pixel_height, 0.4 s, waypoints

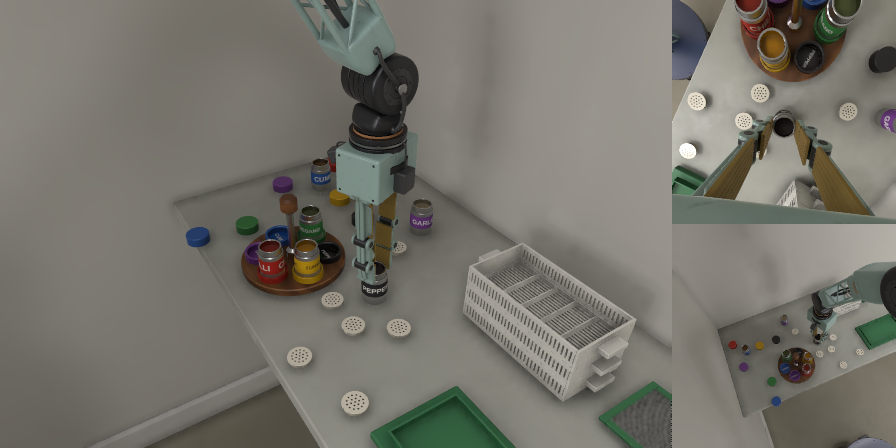R 54 611 761, 0 100 0, 60 0 80, 42. Camera 694, -2 57 82, 100 3 0

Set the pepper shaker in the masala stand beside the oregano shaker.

R374247106500500500490
